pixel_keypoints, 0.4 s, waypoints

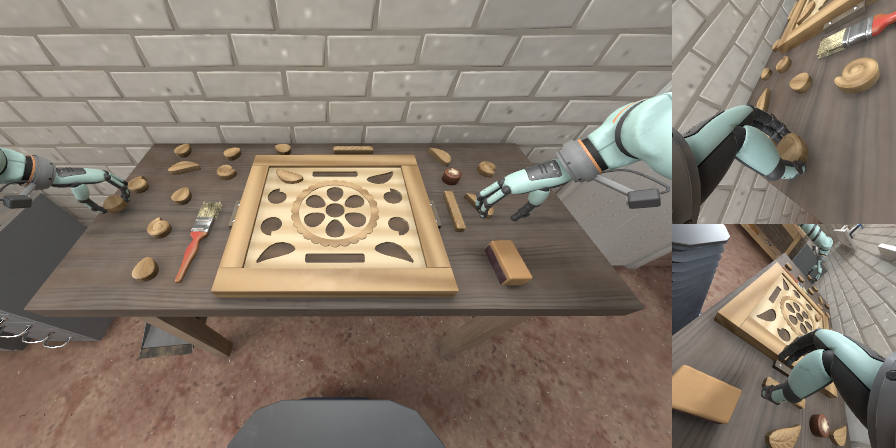R 307 -19 453, 1 61 79, -98 -16 13, 43, tips 13 12 105, 17 67 105, 3 67 105. L -522 -51 571, 0 62 79, -60 63 -49, 36, tips 13 -13 104, 18 -61 105, 3 -61 105. Base. Head 0 40. Camera 452, 0 -62 -79

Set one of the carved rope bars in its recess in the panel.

R691395551668475542638469540t500505500i500495500m500496500 L247378419282456442302443425t500488499i500506499m500504499 B501500500
